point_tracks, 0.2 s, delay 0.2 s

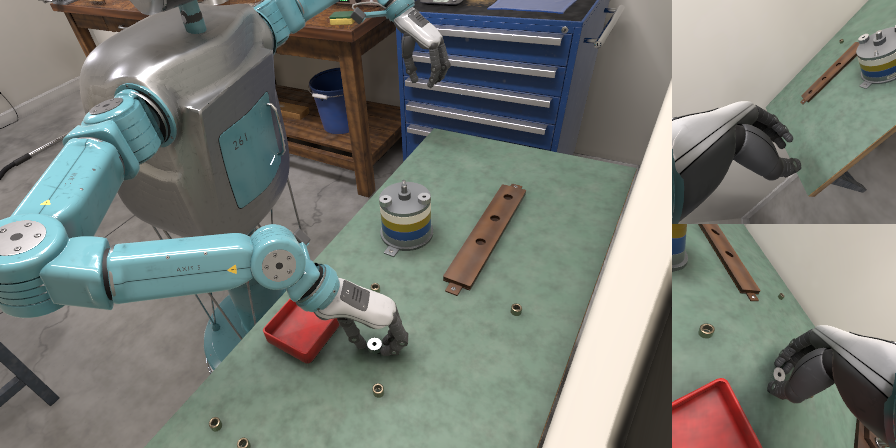R 56 177 688, 14 74 65, 97 2 -24, 22, tips 15 28 124, 24 66 125, 6 65 125. L 188 -313 989, 14 75 65, -79 -31 53, 27, tips 15 -26 125, 23 -68 126, 6 -68 126. Base. Camera 606, -14 -75 -65
0: (364.6, 289.4, 0.610)
1: (358.8, 340.4, 0.693)
2: (386.7, 342.8, 0.683)
3: (0.015, 0.028, 0.124)
4: (0.024, 0.066, 0.125)
5: (0.006, 0.065, 0.125)
10: (421.4, 19.5, 0.911)
11: (413.0, 75.6, 1.002)
12: (432.4, 78.8, 0.977)
13: (0.015, -0.026, 0.125)
14: (0.023, -0.068, 0.126)
15: (0.006, -0.068, 0.126)
base: (0.000, 0.000, 0.000)

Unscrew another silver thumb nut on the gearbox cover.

0: (361.6, 266.8, 0.587)
1: (354.9, 321.8, 0.672)
2: (386.1, 325.1, 0.659)
3: (0.015, 0.026, 0.124)
4: (0.024, 0.067, 0.125)
5: (0.006, 0.067, 0.125)
10: (421.4, 19.4, 0.911)
11: (412.9, 75.5, 1.002)
12: (432.4, 78.7, 0.977)
13: (0.015, -0.025, 0.125)
15: (0.006, -0.067, 0.126)
